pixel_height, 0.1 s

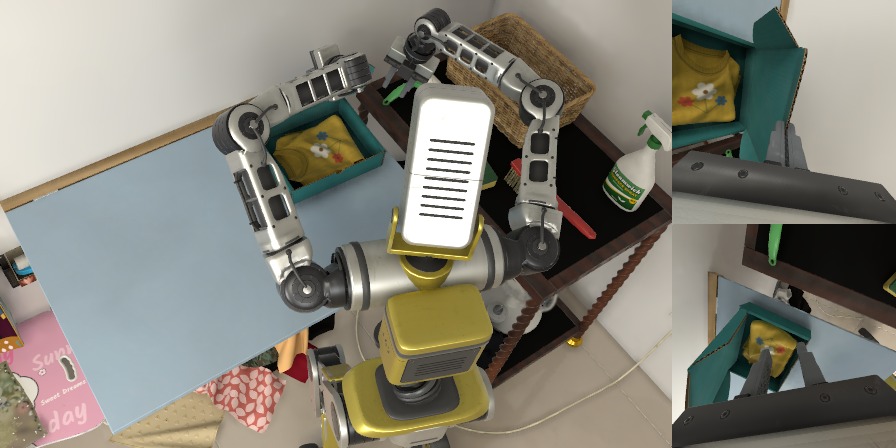R 225 1237 1243, -25 97 8, 89 26 -38, 35. L 27 1169 1201, -37 68 63, -35 -73 59, 2. Base. Camera 1460, 6 82 56, 100 -7 0

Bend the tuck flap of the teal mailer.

R394097199488513503497 L312073291501500501499 B500500500
